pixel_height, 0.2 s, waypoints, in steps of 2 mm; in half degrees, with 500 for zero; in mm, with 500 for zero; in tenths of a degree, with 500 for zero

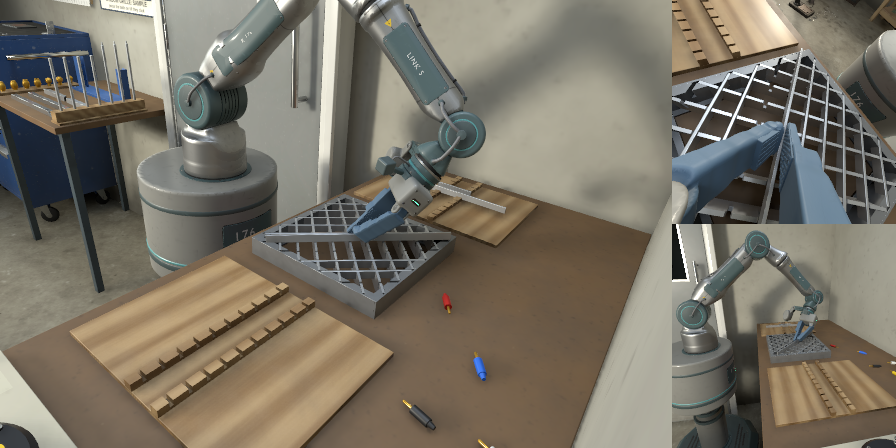R 64 402 722, -63 77 -3, -10 -5 99, 3. Base. Camera 1273, 3 47 88, 100 -6 0

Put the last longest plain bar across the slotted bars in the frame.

R356233434500500500497 B500500500
